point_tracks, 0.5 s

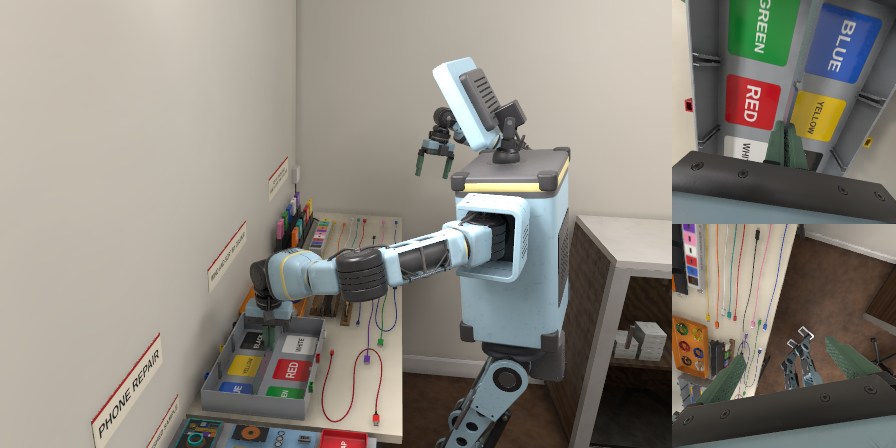R 351 -182 2008, -18 95 26, 90 5 43, 110. L -170 312 1415, -3 93 36, -99 -7 10, 3. Base. Camera 872, 3 -93 -35
0: (438.4, 140.7, 1.977)
1: (416.1, 171.6, 1.980)
2: (445.4, 174.7, 2.036)
10: (268.1, 303.1, 1.371)
11: (264.4, 343.7, 1.416)
12: (273.2, 344.5, 1.414)
base: (0.000, 0.000, 0.000)

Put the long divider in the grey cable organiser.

10: (268.2, 307.6, 1.376)
11: (265.0, 347.9, 1.420)
12: (272.7, 348.7, 1.418)
